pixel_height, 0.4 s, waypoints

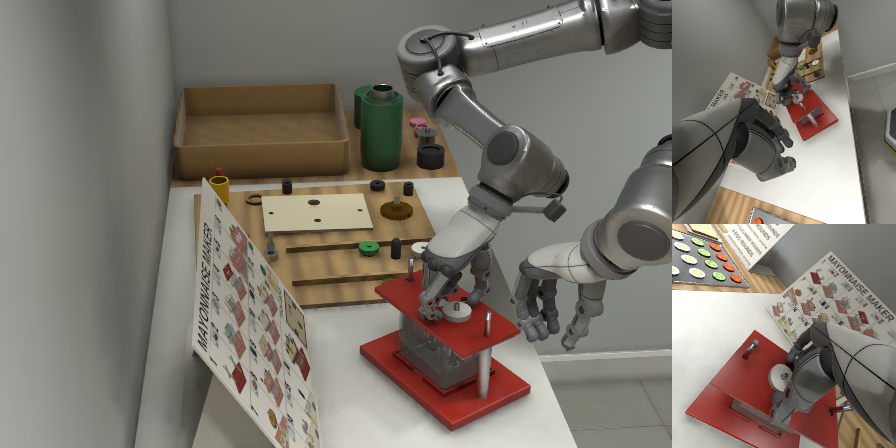R 170 797 1173, 0 100 0, -82 0 -57, 32, tips 14 17 124, 16 85 123, 7 47 77, -11 43 68. L 260 677 954, 0 100 -1, 60 0 -80, 14, tips 16 -35 134, 25 -66 135, 6 -66 135, -11 -66 131. Base. Camera 925, 0 49 87, 100 0 0

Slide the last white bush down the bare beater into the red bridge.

R455268189500500500498t500501498i500498500m500500503r500500503 L558330248500500500501t500500500i500500500m500500500r500500500 B500500500
